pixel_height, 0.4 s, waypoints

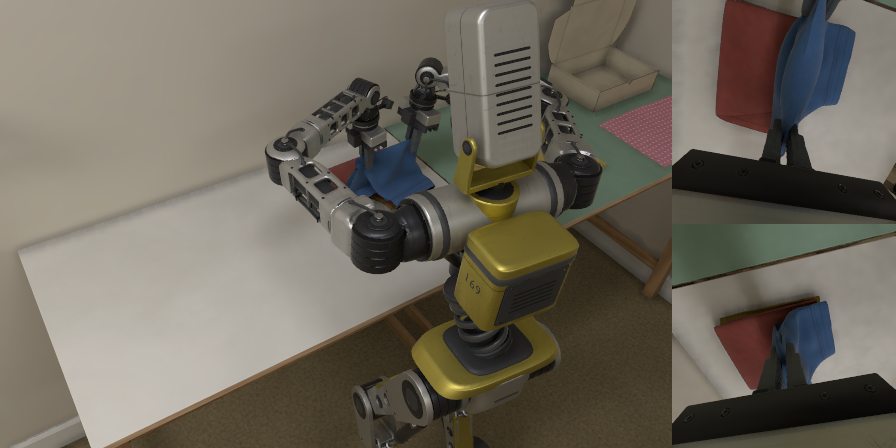R 235 974 1382, -11 99 -7, 56 0 -83, 8. L 117 974 1306, 11 99 7, 56 0 -83, 8. Base. Camera 1100, 3 67 74, 100 -4 0

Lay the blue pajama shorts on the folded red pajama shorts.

R394153063500500500492 L351169063500500500492 B500500500
